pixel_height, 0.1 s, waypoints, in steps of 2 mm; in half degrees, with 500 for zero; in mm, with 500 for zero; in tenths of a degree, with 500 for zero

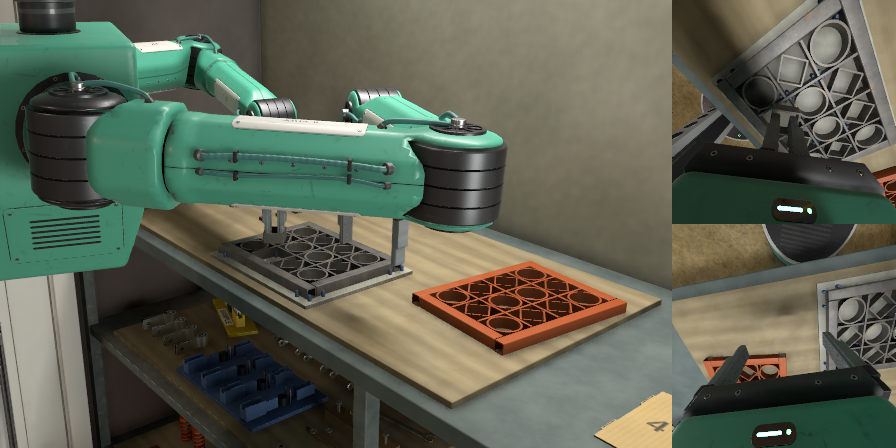R 58 430 1138, -1 100 0, -64 0 77, 110. L -109 484 1354, 1 100 1, 100 -1 -8, 12. Base. Camera 1422, 0 33 94, 100 -1 0

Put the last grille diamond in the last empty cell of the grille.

R370245496 L272235467500501500503 B500500500
